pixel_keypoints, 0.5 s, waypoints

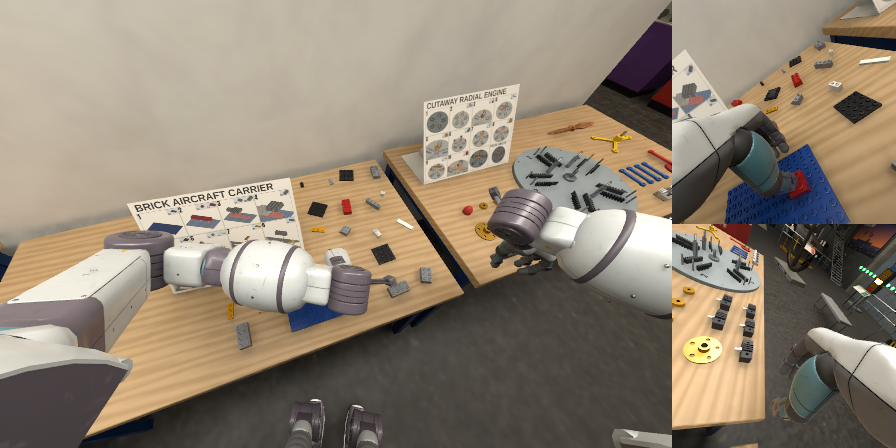R 470 108 643, 0 58 81, 99 9 -7, 43, tips 21 26 153, 30 89 154, 6 90 154. L 10 163 721, 0 58 81, 31 77 -55, 38, tips 22 -28 154, 29 -86 154, 5 -86 155. Base. Camera 734, 0 -58 -82

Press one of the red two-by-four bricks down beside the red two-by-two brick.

R702523499t500500500i500500499m500499500 L503550493505587498499566491t499500499i501499500m500499500
